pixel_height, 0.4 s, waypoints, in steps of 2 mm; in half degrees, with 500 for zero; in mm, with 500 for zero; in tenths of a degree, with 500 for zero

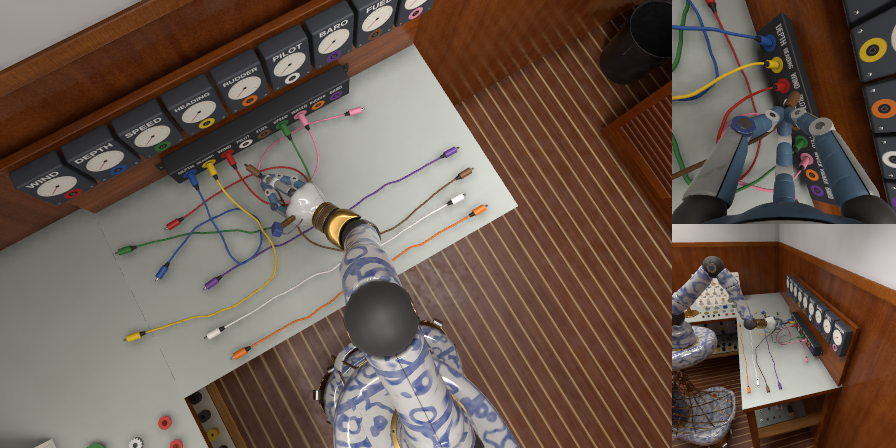R -146 1051 280, -76 36 54, 35 -47 81, 0, tips 0 -7 148, 4 3 148, -7 5 149. Base. Camera 2018, 0 98 18, 100 0 0

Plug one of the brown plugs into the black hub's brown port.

R280166462495534494508t500515492i484490489m518489488 B500500500
